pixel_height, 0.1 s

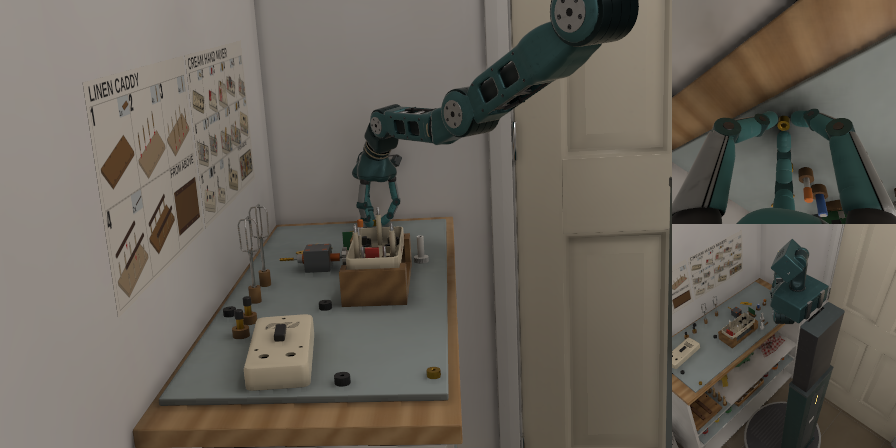R 49 498 1935, -7 100 1, 40 3 -92, 20, tips 0 -18 153, 16 9 153, -16 9 153. Base. Camera 527, -2 25 97, 100 8 0

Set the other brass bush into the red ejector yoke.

R374218026500500500489t500506500i496497500m505497500 B500500500
